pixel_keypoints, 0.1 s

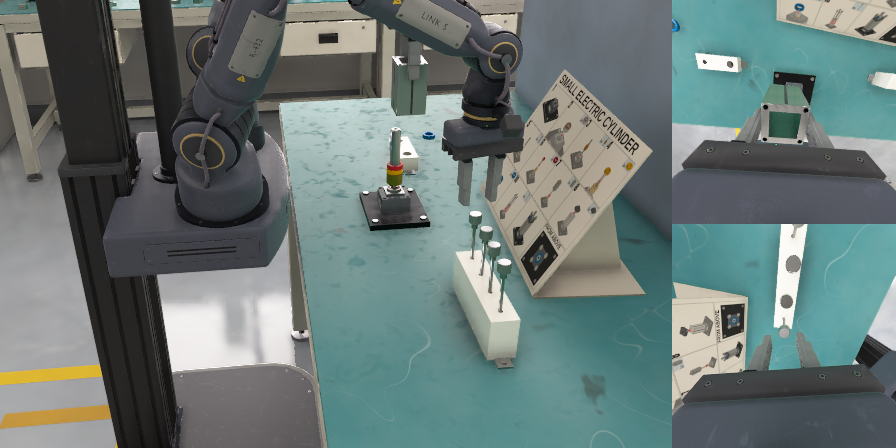R 218 -45 1111, 1 88 48, -95 16 -26, 35. L 138 -293 1358, 1 88 48, 12 48 -87, 57. Base. Camera 680, -1 -88 -48

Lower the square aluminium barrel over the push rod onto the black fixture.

R646345500 L565169477566277481560261476 B500500500
